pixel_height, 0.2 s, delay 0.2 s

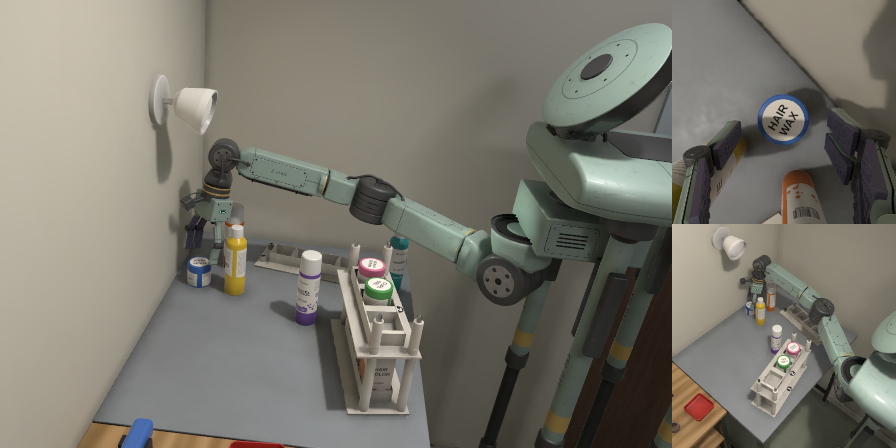R -244 714 1271, -16 98 -14, -68 0 74, 83. Base. Camera 800, 5 43 90, 99 -11 0

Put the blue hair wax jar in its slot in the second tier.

R201256071500500500500 B500500500
